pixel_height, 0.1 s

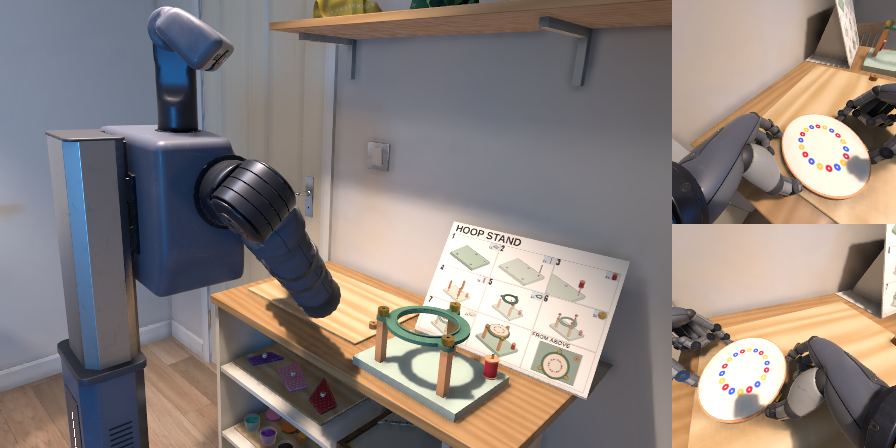R -66 578 1389, -5 82 57, 100 1 8, 49, tips 13 3 125, 14 91 126, 6 44 70, -10 41 62, -21 40 56. L -76 577 1524, 5 82 -57, -100 0 -8, 48, tips 13 -4 125, 14 -90 126, 6 -44 68, -10 -41 61, -21 -40 55. Base. Camera 600, 1 26 96, 100 -4 0

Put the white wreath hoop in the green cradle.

R304287023500502500484t502504501i501495501m500500499r499501498l500500499 L305271022499503500485t502496500i501504501m500500498r499499499l500499499 B500500500
